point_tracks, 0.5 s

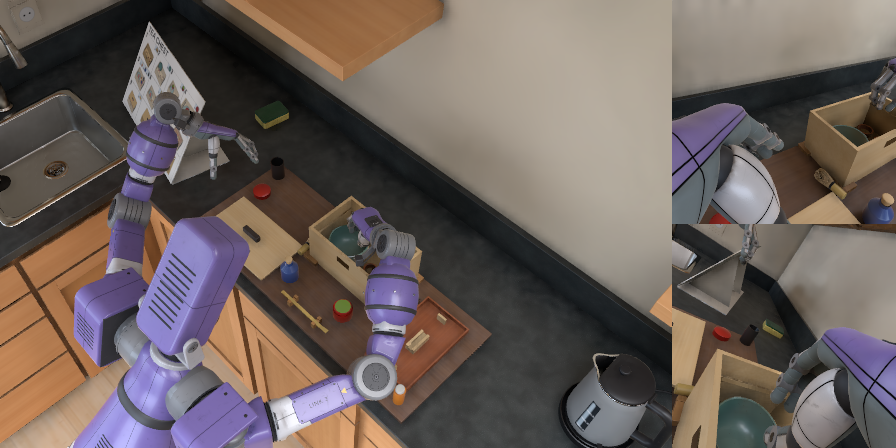R 55 28 1762, -14 35 93, -34 -90 28, 20, tips 15 29 124, 24 64 125, 7 65 125, -10 40 66. L -262 -147 1813, 29 90 32, -87 38 -30, 96, tips 15 12 123, 21 -106 124, 4 -106 125, -13 -107 122. Base. Camera 1596, 1 -61 -79
0: (365.7, 217.1, 1.651)
1: (359.7, 241.5, 1.756)
2: (354.1, 227.0, 1.767)
3: (0.015, 0.029, 0.124)
4: (0.024, 0.064, 0.125)
5: (0.007, 0.065, 0.125)
6: (-0.010, 0.040, 0.066)
10: (217.5, 121.8, 1.775)
11: (212.5, 174.1, 1.796)
12: (253.7, 158.0, 1.831)
13: (0.015, 0.012, 0.123)
14: (0.021, -0.106, 0.124)
15: (0.004, -0.106, 0.125)
16: (-0.013, -0.107, 0.122)
base: (0.000, 0.000, 0.000)

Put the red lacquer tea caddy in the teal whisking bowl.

0: (356.2, 221.9, 1.587)
1: (351.6, 252.0, 1.685)
2: (351.1, 237.0, 1.703)
3: (0.015, 0.030, 0.125)
5: (0.006, 0.064, 0.125)
10: (217.4, 121.9, 1.774)
11: (212.4, 174.2, 1.795)
12: (253.6, 158.0, 1.830)
